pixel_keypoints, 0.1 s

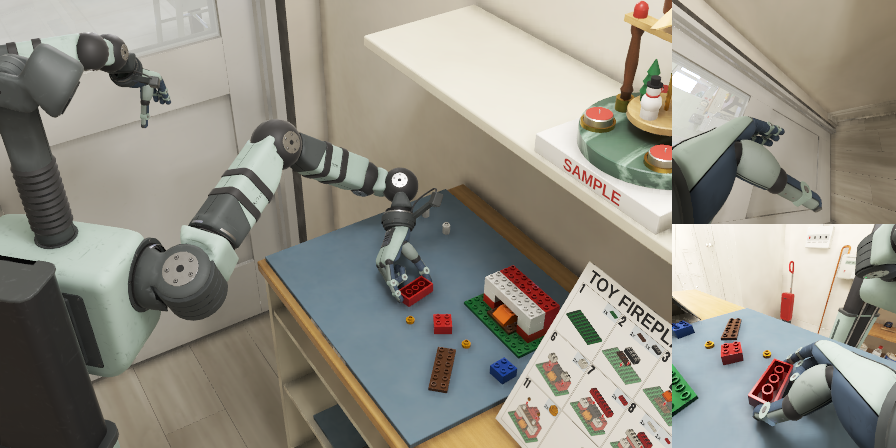R 143 118 1536, 49 87 2, -75 43 -51, 42, tips 13 2 105, 12 76 106, 5 37 62, -9 34 55. L -374 -233 1707, 5 79 60, -28 59 -76, 81, tips 13 10 103, 18 -89 104, 3 -89 105, -11 -90 102. Base. Camera 1063, -5 -79 -61

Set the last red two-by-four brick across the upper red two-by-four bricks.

R544509500584584497567602503t501513500i501486500m500500497r500500497 L309252500 B500500500
